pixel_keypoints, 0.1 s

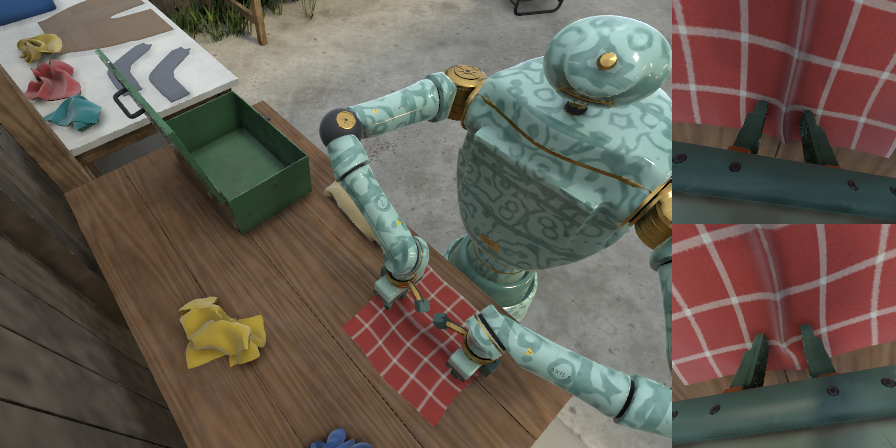R 143 184 915, 2 59 80, -78 51 -35, 36. L 278 311 819, 3 59 80, 78 -52 36, 37. Base. Camera 863, -2 -59 -81

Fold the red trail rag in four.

R563577504564603502550621504 L640684504632700502618722505
